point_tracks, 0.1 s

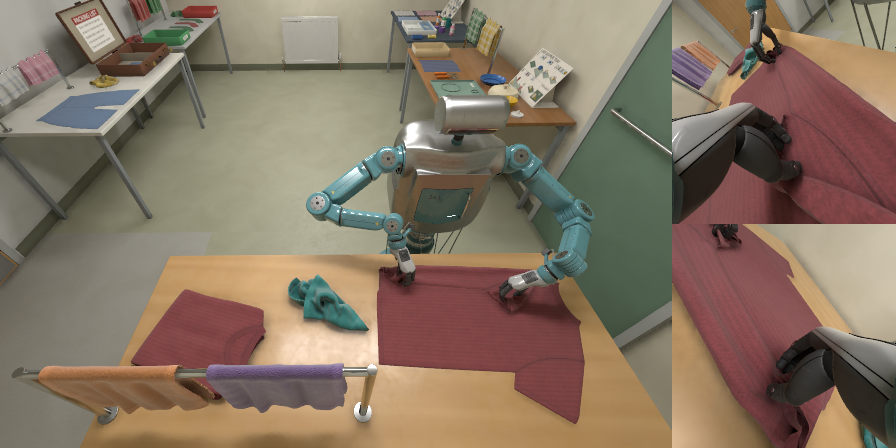R 255 201 1156, 0 69 72, 35 67 -65, 26, tips 16 26 124, 21 67 125, 4 67 125. L 627 255 1102, 1 70 72, 100 -7 6, 31, tips 15 -24 125, 21 -70 125, 4 -70 125. Base. Camera 1793, -1 -70 -72
0: (407.6, 256.6, 1.070)
1: (399.4, 271.4, 1.171)
2: (405.4, 281.0, 1.141)
3: (0.016, 0.026, 0.124)
4: (0.021, 0.067, 0.125)
5: (0.004, 0.067, 0.125)
10: (523.6, 274.5, 1.015)
11: (515.8, 293.0, 1.103)
12: (502.3, 294.3, 1.100)
13: (0.015, -0.024, 0.125)
14: (0.021, -0.070, 0.125)
15: (0.004, -0.070, 0.125)
base: (0.000, 0.000, 0.000)

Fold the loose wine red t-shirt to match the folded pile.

0: (404.3, 256.9, 1.069)
1: (396.1, 271.4, 1.171)
2: (402.4, 281.5, 1.140)
3: (0.015, 0.025, 0.124)
4: (0.021, 0.069, 0.125)
5: (0.004, 0.069, 0.125)
10: (525.4, 278.0, 1.006)
11: (518.1, 296.4, 1.094)
12: (503.2, 297.8, 1.090)
13: (0.015, -0.021, 0.125)
14: (0.021, -0.072, 0.125)
15: (0.004, -0.072, 0.125)
